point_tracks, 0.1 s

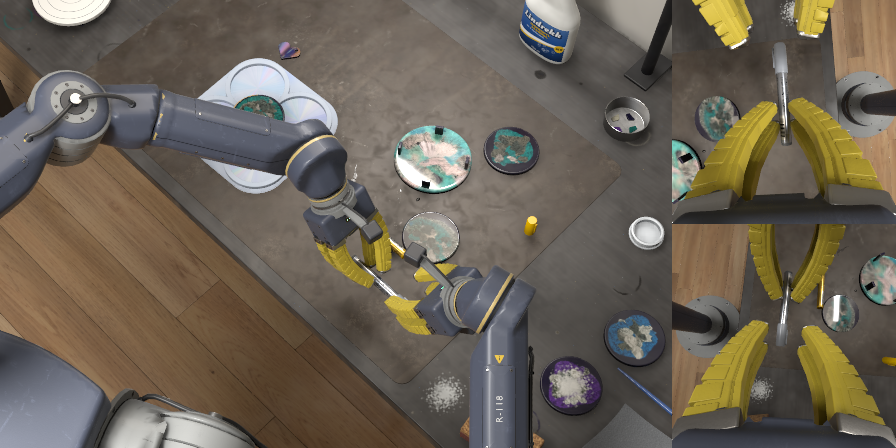R 112 107 1659, -41 1 91, 71 -63 32, 41. L 54 75 1724, 38 73 57, -71 63 -32, 12. Camera 1634, -2 -47 -88
0: (451.9, 299.8, 1.549)
1: (396.7, 308.7, 1.649)
2: (424.6, 282.0, 1.668)
10: (340.4, 214.9, 1.656)
11: (362.5, 278.4, 1.719)
12: (377.0, 265.2, 1.729)

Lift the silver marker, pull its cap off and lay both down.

0: (447.9, 299.4, 1.558)
1: (393.6, 307.7, 1.658)
2: (421.3, 281.8, 1.678)
10: (340.3, 215.0, 1.656)
11: (363.5, 277.6, 1.720)
12: (375.9, 266.3, 1.729)
